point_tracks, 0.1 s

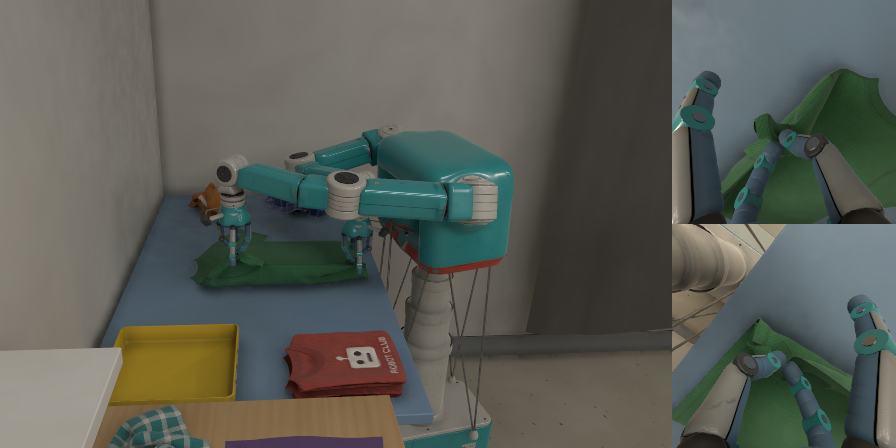R 54 95 1647, -4 92 38, -99 0 -10, 0, tips 0 -7 123, 75 0 122, 0 7 124, -75 0 122. L -261 66 1533, -3 93 38, -100 0 -10, 0, tips 0 3 123, 75 0 122, 0 -10 124, -76 0 122. Base. Camera 786, 4 -92 -38
0: (357.2, 217.2, 1.601)
1: (358.3, 257.4, 1.648)
2: (351.0, 257.4, 1.646)
3: (0.000, -0.007, 0.123)
4: (0.075, 0.000, 0.122)
5: (0.000, 0.007, 0.124)
6: (-0.075, 0.000, 0.122)
10: (232.1, 205.1, 1.488)
11: (229.6, 248.8, 1.532)
12: (237.5, 248.7, 1.534)
13: (0.000, 0.003, 0.123)
14: (0.075, 0.000, 0.122)
15: (0.000, -0.010, 0.124)
16: (-0.076, 0.000, 0.122)
base: (0.000, 0.000, 0.000)

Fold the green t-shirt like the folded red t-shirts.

0: (357.3, 217.4, 1.599)
1: (358.4, 257.6, 1.646)
2: (351.3, 257.6, 1.644)
3: (0.000, 0.020, 0.102)
4: (0.076, 0.000, 0.121)
5: (0.000, -0.030, 0.089)
6: (-0.076, 0.000, 0.121)
10: (232.1, 205.7, 1.485)
11: (229.6, 249.4, 1.529)
12: (237.5, 249.3, 1.531)
13: (0.000, -0.024, 0.101)
14: (0.076, 0.000, 0.122)
15: (0.000, 0.028, 0.090)
16: (-0.077, 0.000, 0.122)
base: (0.000, 0.000, -0.003)
